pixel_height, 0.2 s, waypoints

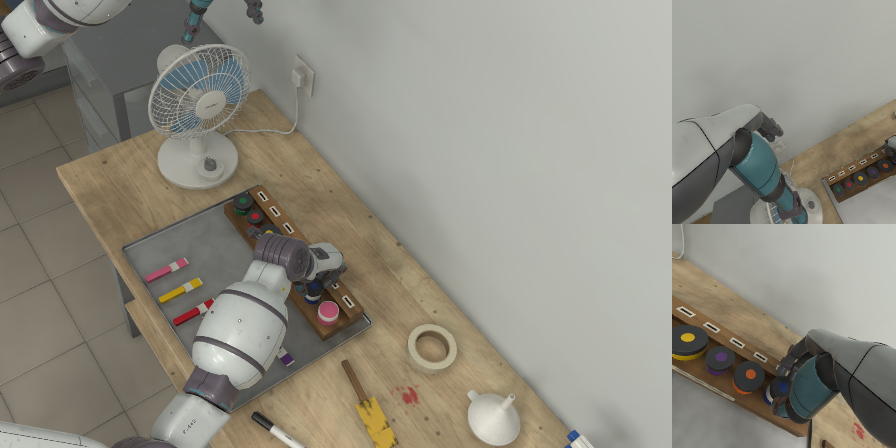R 103 1277 804, 0 100 0, 81 0 59, 36, tips 22 29 153, 34 85 154, 9 85 154. L -116 790 1045, 0 100 0, -80 0 -60, 119, tips 21 14 152, 30 -130 154, 6 -130 154. Base. Camera 1371, 9 79 60, 99 -12 0

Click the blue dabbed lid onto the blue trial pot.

R313284089500500500485t500505499i499498500m500499500 L222023581 B500500500
